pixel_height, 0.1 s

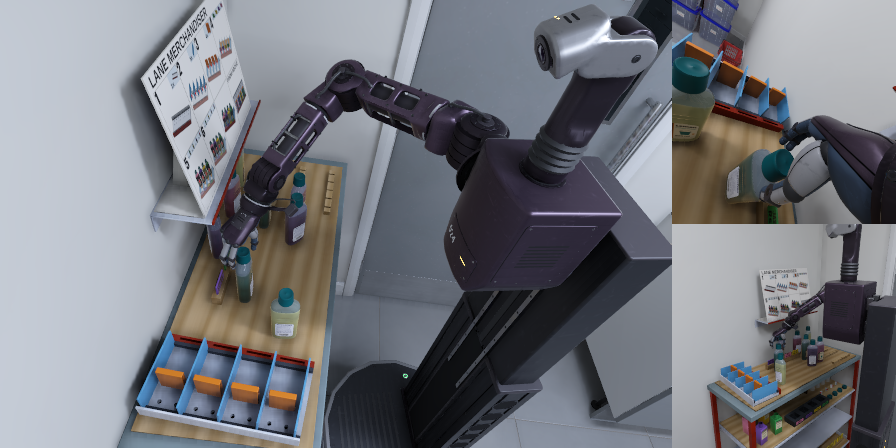R -126 779 601, 0 100 0, -62 0 -79, 56, tips 13 5 105, 20 74 105, 6 74 105, -8 34 56, -18 33 50. Base. Camera 954, 9 73 68, 99 -12 0

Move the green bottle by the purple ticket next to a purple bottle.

R242254175500500500499t500500500i500500500m500501500r500500499l500500500 B500500500
